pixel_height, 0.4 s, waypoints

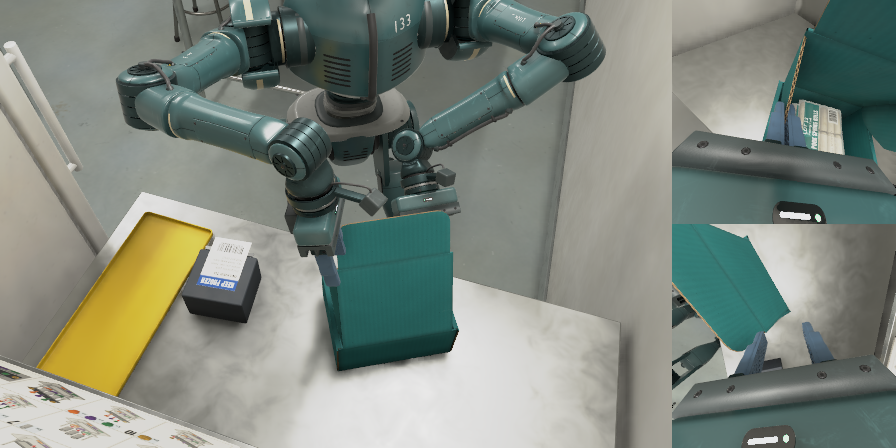R -9 701 450, 19 97 -17, -14 -15 -98, 50. L 170 848 551, 19 53 -83, -97 -3 -24, 2. Base. Camera 1005, -1 80 60, 100 1 0

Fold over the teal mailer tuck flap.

R365255300511473518500 L435259157500500500501 B500501500
